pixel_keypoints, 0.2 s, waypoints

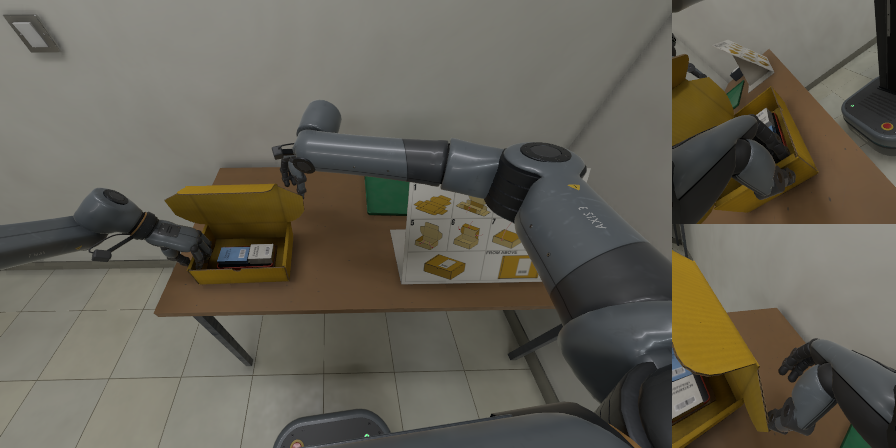R -107 -97 677, -5 76 64, -50 -58 65, 52, tips 16 12 124, 27 81 124, 6 81 124, -16 81 121. L -364 102 666, 0 67 75, -99 9 -8, 4, tips 16 -34 123, 24 -54 124, 6 -56 124, -14 -57 120. Base. Head -7 49. Camera 1378, 0 -66 -75

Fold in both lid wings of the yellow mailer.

R455384486463462484450438491t500500500i500500500m500500500r500500500 L338513501356558502362557501t505467485i499518491m500512494r500504498 B500500500
